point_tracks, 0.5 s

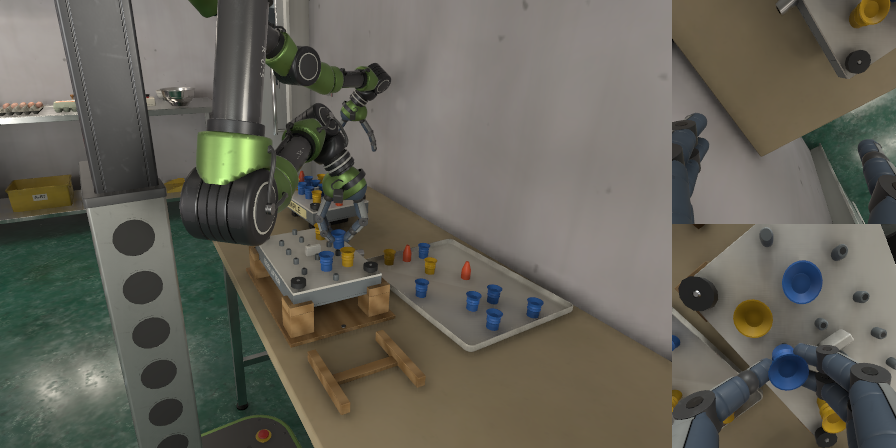R 8 24 955, -8 92 39, -99 -11 5, 14, tips 0 -15 144, 12 17 146, -12 15 146. L 59 -272 1541, -1 92 39, -98 -8 16, 126, tips 0 75 145, 12 -74 147, -12 -74 147. Base. Camera 535, 1 -92 -38
0: (343.8, 180.8, 0.908)
1: (346.8, 234.9, 0.954)
2: (331.0, 233.1, 0.956)
3: (0.000, -0.015, 0.144)
4: (0.012, 0.017, 0.146)
5: (-0.012, 0.015, 0.146)
10: (353.0, 109.3, 1.495)
11: (331.4, 143.5, 1.553)
12: (373.1, 145.7, 1.529)
13: (0.000, 0.075, 0.145)
14: (0.012, -0.074, 0.147)
15: (-0.012, -0.074, 0.147)
base: (0.000, 0.000, 0.000)

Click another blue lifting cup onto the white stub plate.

0: (345.9, 183.0, 0.914)
1: (342.8, 236.8, 0.958)
2: (333.7, 235.4, 0.959)
3: (0.000, 0.009, 0.132)
4: (0.012, -0.006, 0.135)
5: (-0.012, -0.006, 0.136)
10: (353.1, 109.2, 1.495)
11: (331.5, 143.5, 1.553)
12: (373.1, 145.6, 1.529)
